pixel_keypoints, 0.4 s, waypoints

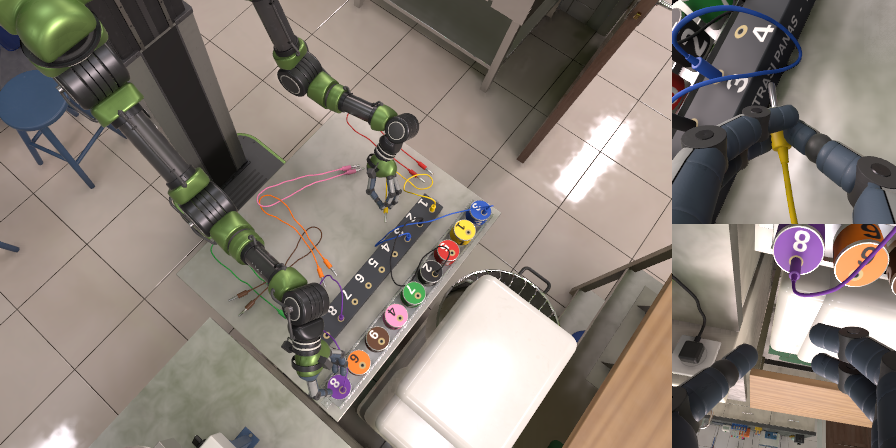R -7 356 1091, 38 63 68, 44 -77 46, 36, tips 0 -27 146, 12 26 147, -12 26 146. L 141 -57 1408, 9 94 34, -84 -11 54, 0, tips 0 8 144, 12 1 143, -12 -14 147. Base. Camera 1369, 1 -33 -94

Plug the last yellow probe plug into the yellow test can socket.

R474697500t500500500i500500500m500500500 L547385434555445443558448437t500487494i500505497m500517492 B500500500
